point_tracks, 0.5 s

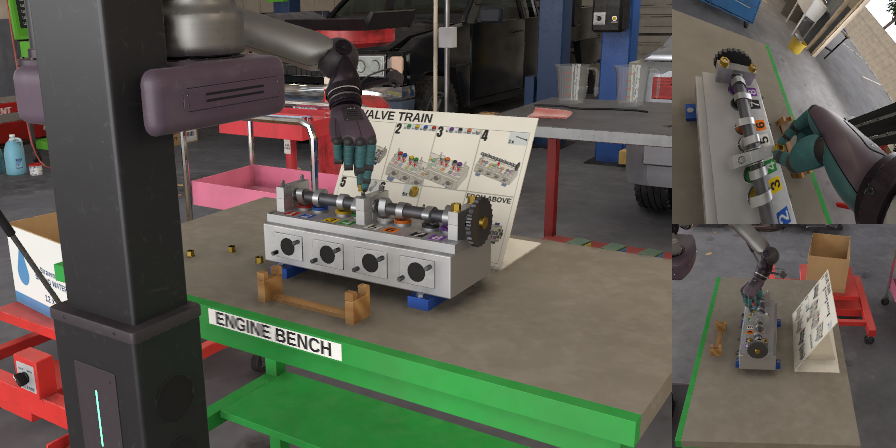R 47 -74 1418, 3 96 27, 20 26 -95, 2, tips 15 34 125, 16 58 126, 7 45 62, -10 42 56, -22 42 51. Base. Camera 499, -3 -96 -27
0: (360.4, 112.8, 1.386)
1: (360.4, 179.7, 1.429)
2: (363.4, 182.3, 1.408)
3: (0.015, 0.034, 0.125)
4: (0.016, 0.058, 0.126)
5: (0.007, 0.045, 0.062)
6: (-0.010, 0.042, 0.056)
7: (-0.022, 0.042, 0.051)
base: (0.000, 0.000, 0.000)

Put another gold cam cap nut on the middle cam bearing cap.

0: (360.1, 116.8, 1.388)
1: (360.3, 183.6, 1.430)
2: (363.0, 186.0, 1.411)
3: (0.016, 0.047, 0.121)
4: (0.018, 0.045, 0.122)
